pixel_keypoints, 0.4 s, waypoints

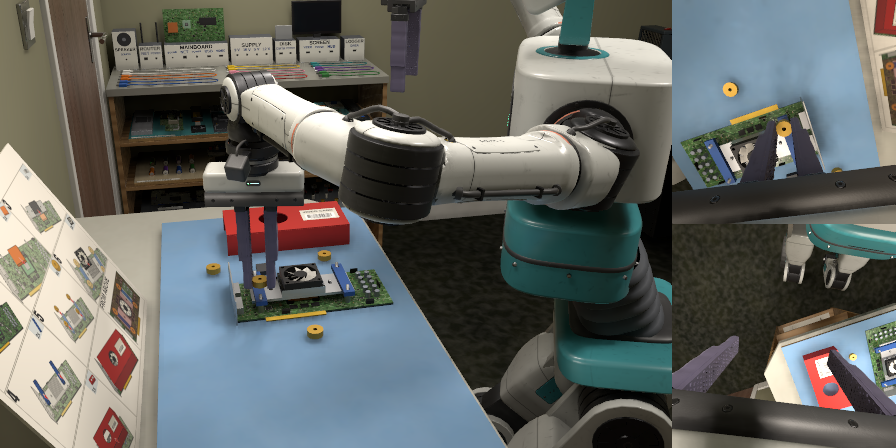R 123 -265 1228, 0 91 41, -26 40 -88, 128. L -107 75 966, 0 91 42, -100 1 -3, 20. Base. Camera 1393, 0 -91 -41

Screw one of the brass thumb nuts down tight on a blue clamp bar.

R570175500 L419470505412587505436586505 B500500500
